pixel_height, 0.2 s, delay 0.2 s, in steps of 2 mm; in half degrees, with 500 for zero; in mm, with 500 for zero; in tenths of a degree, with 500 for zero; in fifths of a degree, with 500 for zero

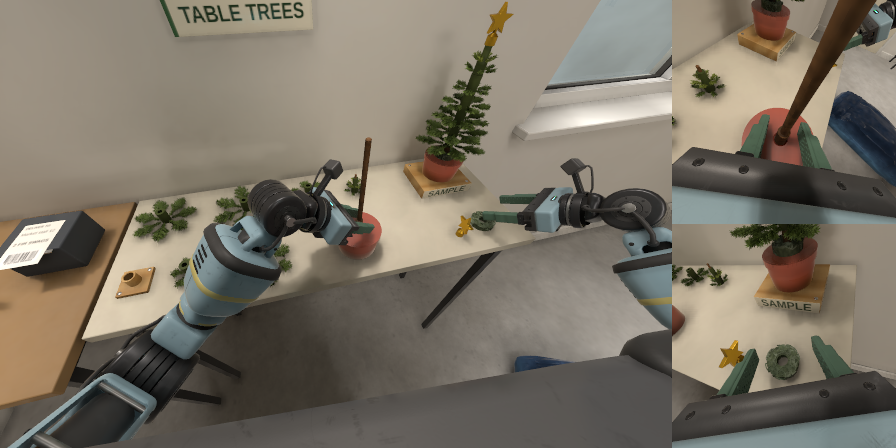R 392 413 400, -52 59 62, 77 -1 64, 74. L 54 386 335, 70 60 40, 50 0 -87, 40. Base. Head -8 50. Camera 1272, 0 77 64, 100 0 0

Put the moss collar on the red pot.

R486216414500500500496 B500500500
